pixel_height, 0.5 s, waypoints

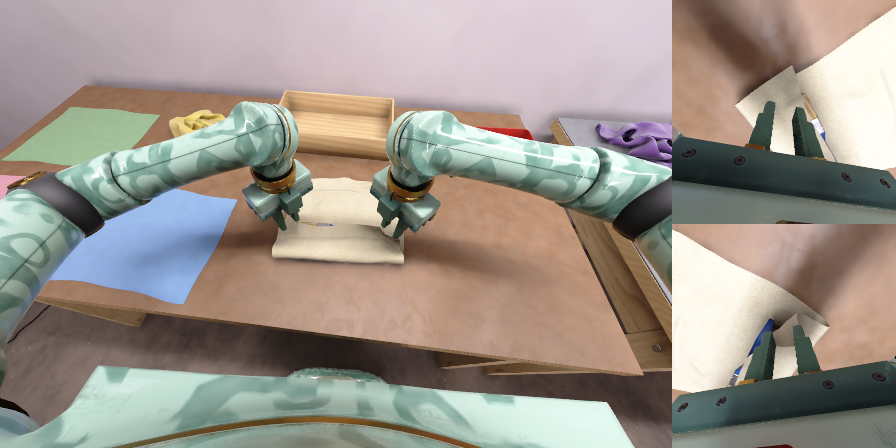R 115 418 260, 1 100 1, 62 0 -79, 23. L -99 418 278, -1 100 0, 74 0 67, 22. Base. Camera 482, 0 84 54, 100 0 0

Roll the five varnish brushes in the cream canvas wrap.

R400243055501562501503 L274237054501432500503 B500500500
